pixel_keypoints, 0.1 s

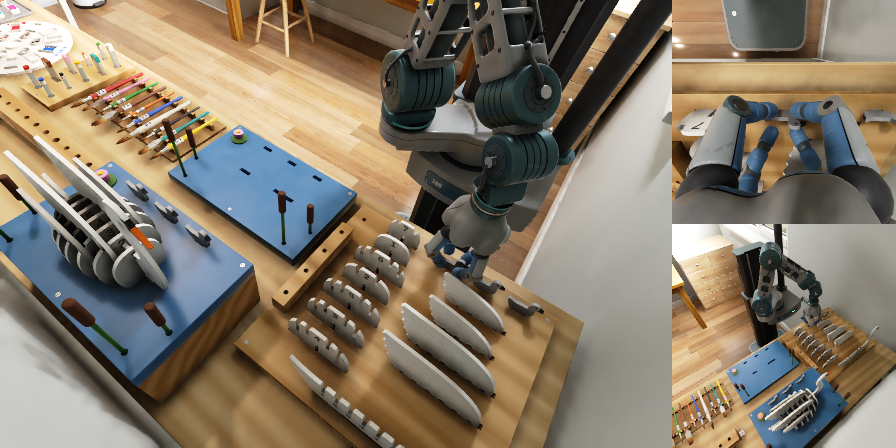R 224 67 708, -7 60 80, 15 80 -58, 30, tips 0 -24 157, 25 0 158, 0 25 158, -25 0 158. Base. Camera 1491, 7 -60 -80

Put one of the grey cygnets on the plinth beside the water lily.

R637500517611542511618570517t500506500i494500500m500494500r506500500
